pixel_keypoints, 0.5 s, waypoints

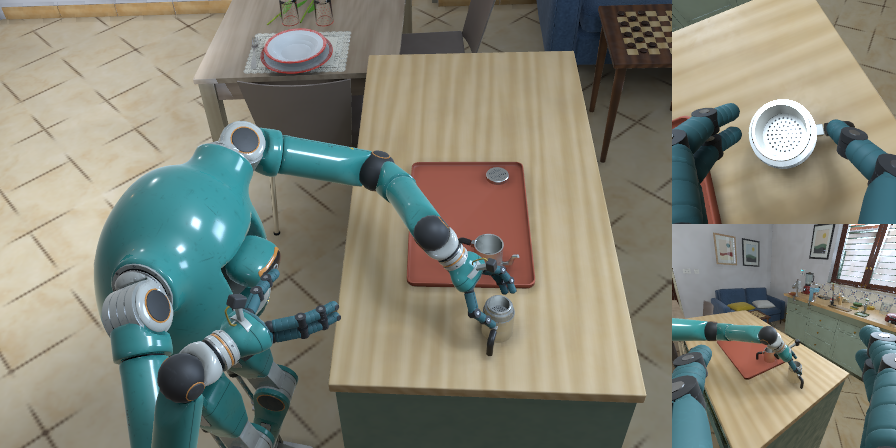R -59 115 1258, 72 -48 49, 68 36 -64, 126, tips 0 -75 146, 12 74 147, -12 74 147. L 349 175 1659, 66 67 35, -48 73 -49, 77, tips 0 47 146, 12 -47 147, -12 -46 146. Base. Camera 1415, -9 -70 -70

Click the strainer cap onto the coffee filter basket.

R406664500 L627535495655612497668563497t500497500i500505500m500504500 B500500500
